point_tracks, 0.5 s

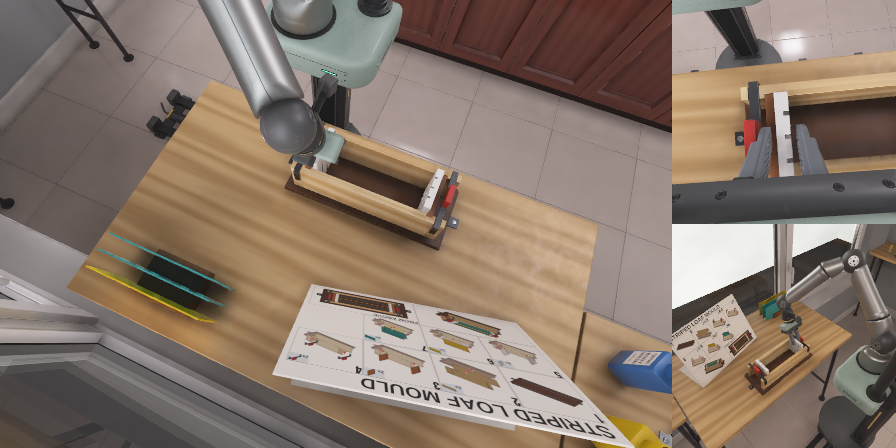R -27 -156 679, 17 -9 98, 91 39 -12, 25. Base. Camera 701, 1 -33 -94
0: (306.7, 136.6, 0.561)
1: (311.7, 142.1, 0.682)
2: (331.9, 150.2, 0.676)
base: (0.000, 0.000, 0.000)

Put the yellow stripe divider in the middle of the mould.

0: (282.7, 121.0, 0.500)
1: (287.7, 143.8, 0.622)
2: (311.1, 148.3, 0.616)
